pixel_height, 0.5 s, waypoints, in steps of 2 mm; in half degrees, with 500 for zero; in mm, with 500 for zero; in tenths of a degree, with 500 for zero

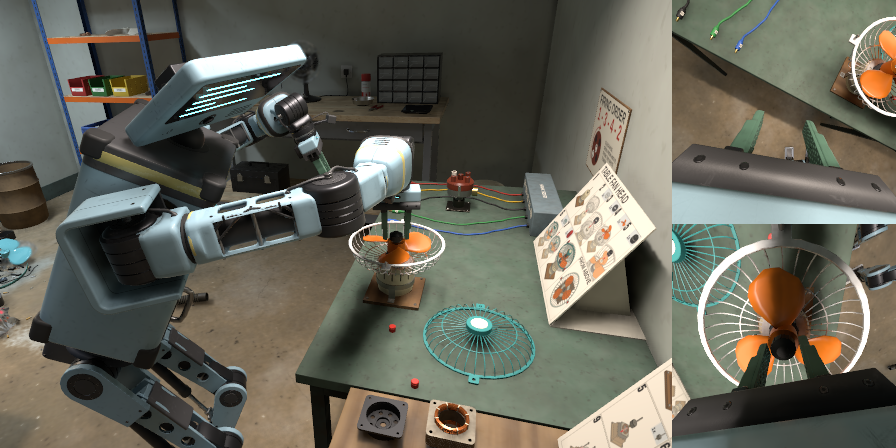R 127 499 988, 1 100 0, -100 1 8, 41. L -43 425 1241, 42 91 -1, -3 0 -100, 55. Base. Camera 1467, -2 43 90, 100 4 0

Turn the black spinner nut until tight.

R395233484498386500500 L326173521
